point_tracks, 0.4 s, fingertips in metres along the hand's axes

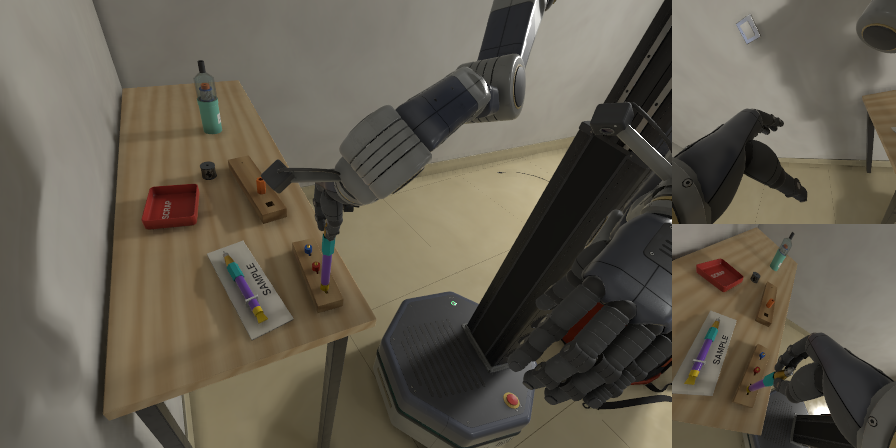R -11 6 550, -8 73 68, -24 -68 69, 8, tips 15 36 124, 24 58 125, 5 60 125, -11 43 56, -22 42 51. L 193 100 330, -41 69 59, 60 -28 75, 96, tips 15 12 123, 21 -106 124, 4 -106 125, -13 -107 122, -28 -104 102. Base. Camera 1323, 7 -75 -66
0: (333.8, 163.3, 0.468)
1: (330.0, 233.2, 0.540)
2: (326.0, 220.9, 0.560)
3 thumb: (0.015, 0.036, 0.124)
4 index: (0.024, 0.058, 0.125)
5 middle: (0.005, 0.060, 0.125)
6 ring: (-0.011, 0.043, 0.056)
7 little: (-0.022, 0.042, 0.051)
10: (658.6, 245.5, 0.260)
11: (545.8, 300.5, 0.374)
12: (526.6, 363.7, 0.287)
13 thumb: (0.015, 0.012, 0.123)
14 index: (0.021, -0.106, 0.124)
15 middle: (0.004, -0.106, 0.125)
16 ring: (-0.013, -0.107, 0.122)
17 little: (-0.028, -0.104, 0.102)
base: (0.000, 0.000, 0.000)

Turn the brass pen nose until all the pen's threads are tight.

0: (334.3, 161.2, 0.466)
1: (332.2, 233.3, 0.536)
2: (324.5, 217.7, 0.561)
3 thumb: (0.015, 0.031, 0.124)
4 index: (0.024, 0.063, 0.125)
5 middle: (0.005, 0.065, 0.125)
10: (658.5, 245.4, 0.260)
11: (545.8, 300.5, 0.374)
12: (526.6, 363.6, 0.287)
